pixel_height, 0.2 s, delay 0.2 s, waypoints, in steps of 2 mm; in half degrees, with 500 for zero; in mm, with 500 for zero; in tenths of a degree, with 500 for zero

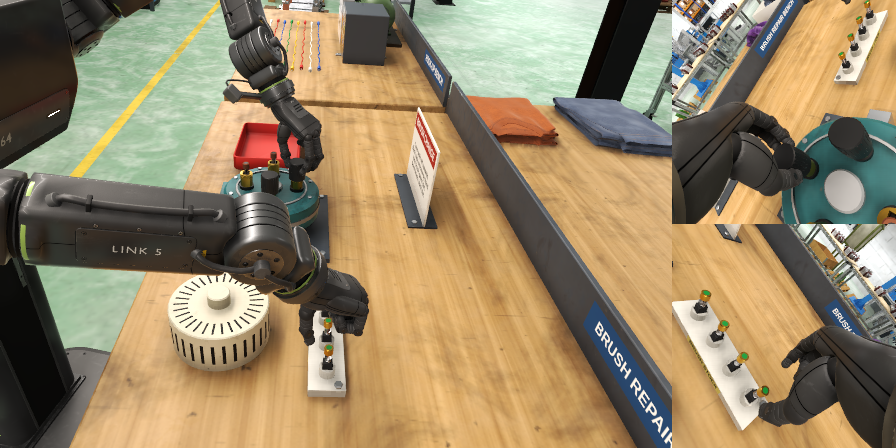R 27 462 440, 0 100 0, 91 0 42, 30, tips 13 10 105, 12 69 105, 5 37 62, -9 33 56, -18 33 50. L -41 419 798, -1 100 1, -89 -1 47, 22, tips 11 -21 104, 20 -56 105, 4 -56 105, -8 -34 48, -18 -34 43. Base. Camera 1435, 4 56 83, 100 -7 0

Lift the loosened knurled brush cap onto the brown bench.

R330329487500501500501t499499500i500501500m500500500r500500500l500500500 L296162510500386498486t503473489i498514495m500513495r500500500l500500500 B500500500
